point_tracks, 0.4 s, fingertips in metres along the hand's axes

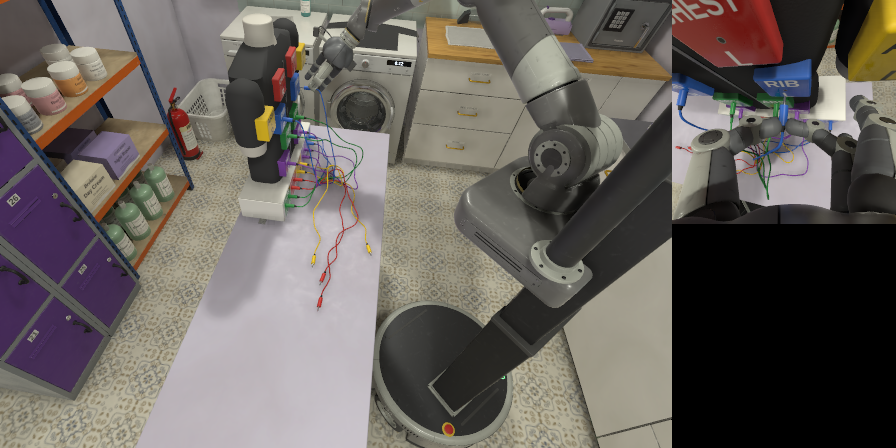R -81 -456 1128, -65 59 48, 9 -56 82, 3, tips 0 -15 159, 30 94 176, 0 11 161, -30 94 176. Base. Camera 887, 3 -64 -76
0: (334.1, 56.4, 1.071)
1: (310.3, 87.0, 1.119)
2: (311.4, 85.3, 1.138)
3 thumb: (0.000, -0.015, 0.159)
4 index: (0.030, 0.094, 0.176)
5 middle: (0.000, 0.011, 0.161)
6 ring: (-0.030, 0.094, 0.176)
base: (0.000, 0.000, 0.000)

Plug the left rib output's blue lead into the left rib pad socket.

0: (331.6, 55.9, 1.070)
1: (308.2, 86.7, 1.120)
2: (309.2, 85.2, 1.136)
3 thumb: (0.000, 0.002, 0.147)
4 index: (0.030, 0.092, 0.177)
5 middle: (0.000, -0.016, 0.142)
6 ring: (-0.030, 0.092, 0.177)
